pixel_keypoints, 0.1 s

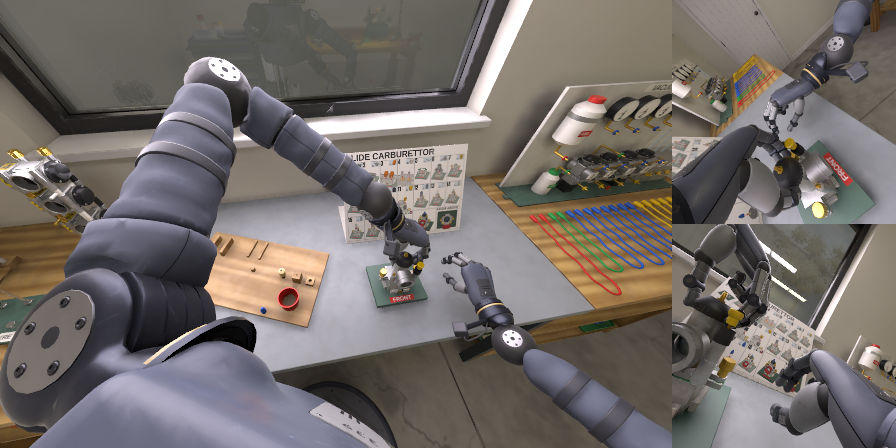R 317 128 637, -16 -5 99, 5 -100 -4, 23, tips 15 28 124, 24 66 125, 6 66 126, -10 40 66, -21 39 60. L 180 90 583, 0 67 75, -100 4 -4, 39, tips 16 -19 124, 24 -73 125, 7 -73 125, -10 -42 56, -22 -41 51. Base. Head 32 48. Camera 632, 0 -67 -74

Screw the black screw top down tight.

R643584500t499500500i500501500m499500500r500500500l500500500 L580505500559552499576548501t500501500i500499500m500499500r500501500l500500500
